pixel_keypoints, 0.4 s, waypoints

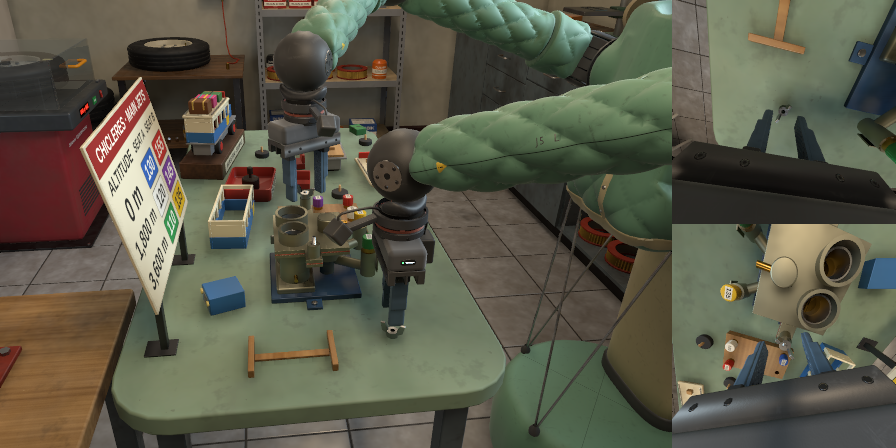R -50 -59 913, 0 89 46, -78 29 -56, 48. L 78 115 748, -1 89 46, -12 -46 88, 32. Base. Camera 496, 1 -89 -46

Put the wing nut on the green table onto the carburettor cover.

R468339499484436500452451499 L561508500 B500500500
